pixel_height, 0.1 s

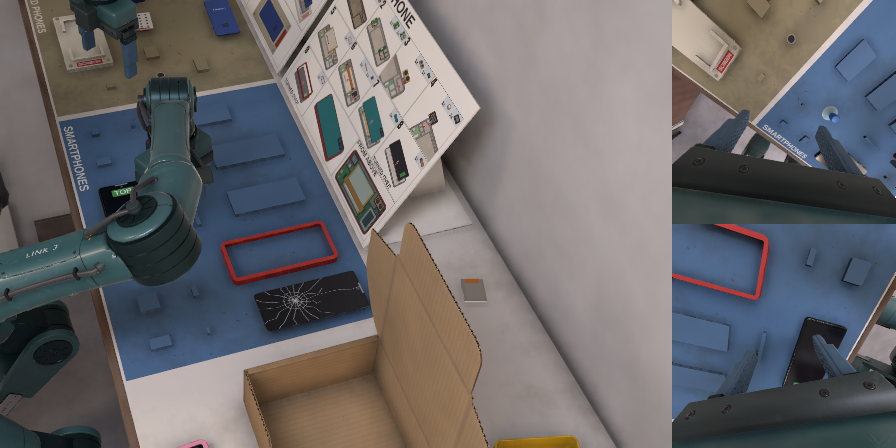R -160 1083 987, 0 100 -1, -66 -1 -75, 78. L -298 1023 1256, 0 100 -1, 76 0 -65, 92. Base. Camera 1151, 6 75 66, 100 -8 0

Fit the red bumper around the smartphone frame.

R217212068500457500513 L108055128 B500500500
